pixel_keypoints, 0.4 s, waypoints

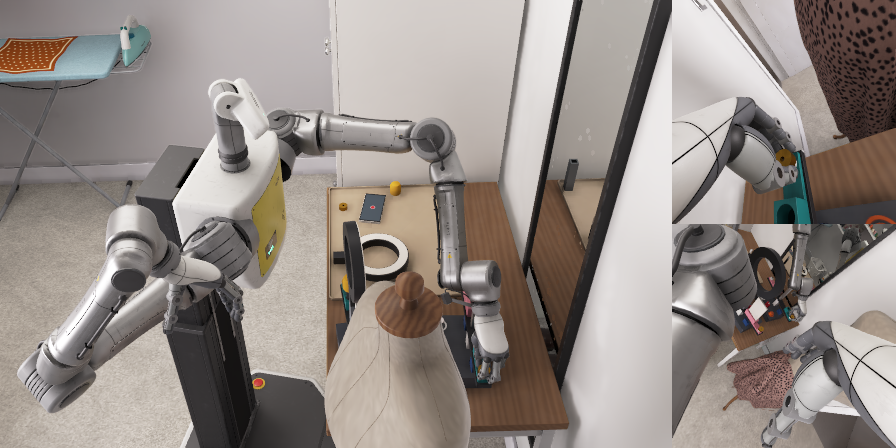R -246 168 1263, -5 88 48, 88 -19 43, 104, tips 9 -10 133, 25 112 135, 7 113 135, -11 113 131. L 350 348 1665, 1 75 66, -23 -64 73, 20, tips 15 -31 134, 26 -64 136, 7 -71 135, -11 -44 65. Base. Camera 1515, -4 -76 -65

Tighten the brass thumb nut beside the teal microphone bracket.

R361552500331649500397624500t500500500i500500500m500500500r500500500 L653665498644708495648720501t500492498i499506498m500501499r500499496
